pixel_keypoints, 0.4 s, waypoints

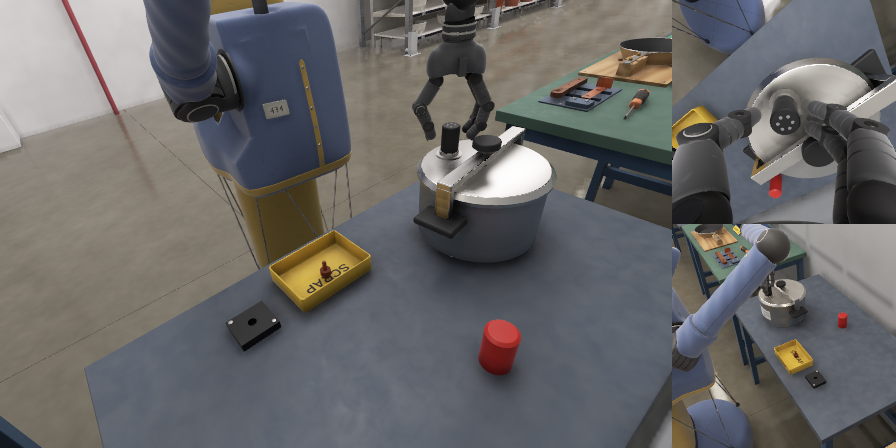R 246 -204 795, 10 80 60, 99 -8 -6, 60, tips 0 -42 177, 15 40 178, -15 41 178. Base. Camera 1322, -10 -80 -59

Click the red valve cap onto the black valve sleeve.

R619247476596341478631335478t500500500i500500500m500500500 B500500500
